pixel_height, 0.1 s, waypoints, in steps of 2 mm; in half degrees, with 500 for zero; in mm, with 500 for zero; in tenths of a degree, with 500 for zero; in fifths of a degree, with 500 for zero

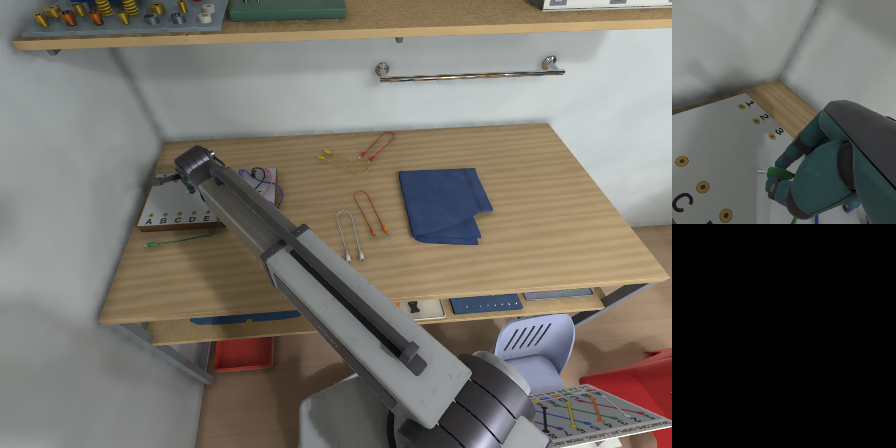R -416 666 630, -23 97 3, -40 -12 91, 0, tips 16 38 122, 16 61 122, 7 33 76, -8 30 68, -18 31 61. Base. Head -5 53. Camera 1606, 0 80 60, 100 0 0

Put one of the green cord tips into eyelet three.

R189185470502494494500t500507498i500494499m500500500r500500498l501500501 B500500500 E497500
